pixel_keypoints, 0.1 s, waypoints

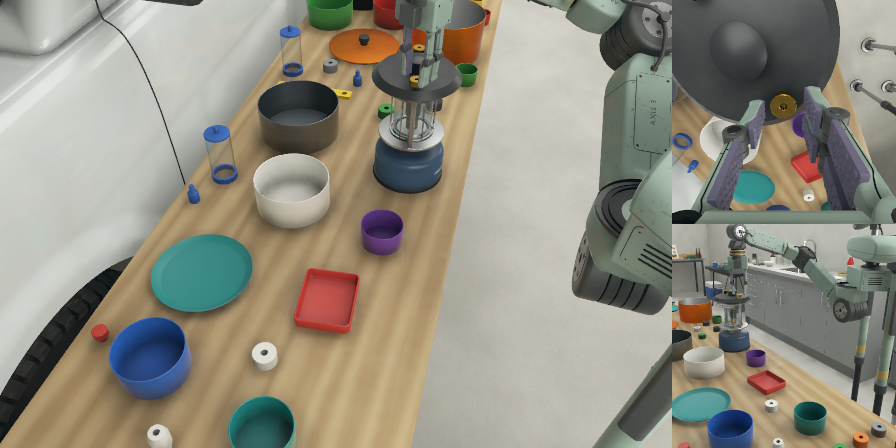R 150 -284 1055, 1 70 71, 72 49 -49, 36. Base. Camera 847, -1 -70 -71

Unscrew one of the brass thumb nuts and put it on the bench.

R586186511568271510592287510 B500500500
